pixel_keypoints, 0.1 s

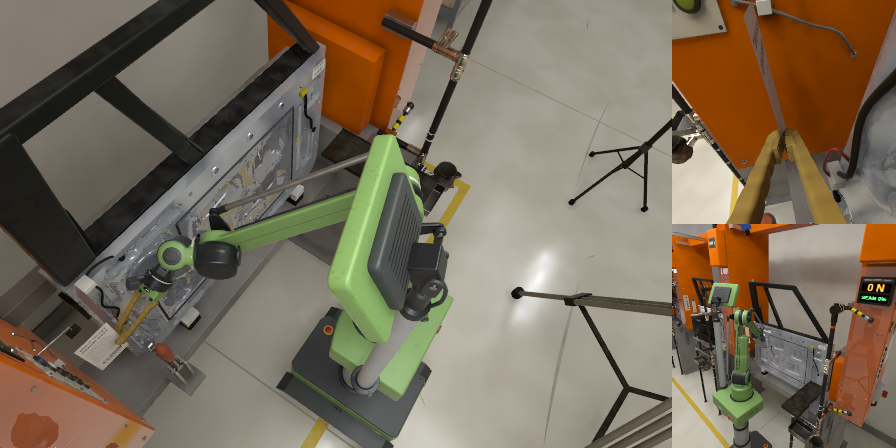R -534 277 1117, -58 81 7, -80 -58 16, 0. Camera 1417, 10 -50 -86

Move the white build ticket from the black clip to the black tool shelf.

R315604501292665502286658501
